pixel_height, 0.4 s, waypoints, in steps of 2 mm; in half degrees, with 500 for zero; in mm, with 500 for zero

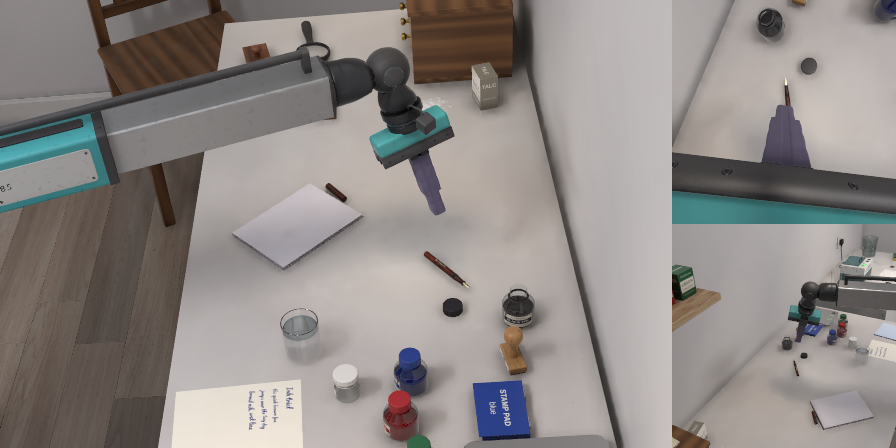R 60 1220 1503, 25 96 -13, -92 19 -35, 0. Camera 2124, -6 64 77, 100 9 0

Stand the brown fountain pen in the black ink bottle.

R425212426475475509540
